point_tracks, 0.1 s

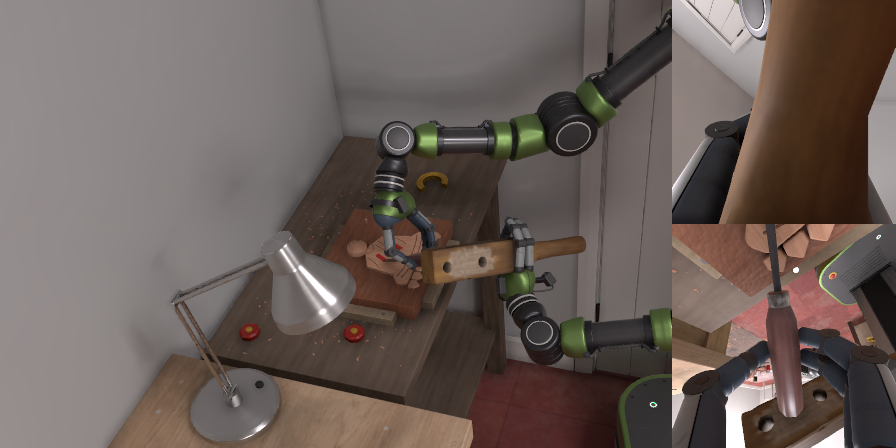R 165 67 1696, 46 87 15, 79 -48 38, 22, tips 0 -19 145, 12 20 145, -12 20 145. L 342 1 1659, -8 -100 5, -38 7 92, 0, tips 0 2 142, 12 -1 142, -12 -11 145. Base. Camera 1275, -16 -76 -63
0: (390.5, 203.7, 1.677)
1: (409.7, 261.7, 1.688)
2: (425.4, 251.3, 1.704)
3: (0.000, -0.019, 0.145)
4: (0.012, 0.020, 0.145)
5: (-0.012, 0.020, 0.145)
10: (515.2, 284.8, 1.654)
11: (506.8, 223.9, 1.668)
12: (512.7, 223.2, 1.650)
13: (0.000, 0.002, 0.142)
14: (0.012, -0.001, 0.142)
15: (-0.012, -0.011, 0.145)
base: (0.000, 0.000, 0.000)

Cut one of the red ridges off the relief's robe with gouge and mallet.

0: (391.2, 203.2, 1.677)
1: (413.0, 259.3, 1.690)
2: (423.1, 252.6, 1.701)
3: (0.000, 0.004, 0.135)
4: (0.012, -0.001, 0.136)
5: (-0.012, 0.001, 0.138)
10: (529.8, 283.2, 1.612)
11: (520.1, 220.8, 1.627)
12: (528.6, 219.8, 1.612)
13: (0.000, -0.016, 0.132)
14: (0.012, 0.021, 0.127)
base: (0.000, 0.000, -0.001)
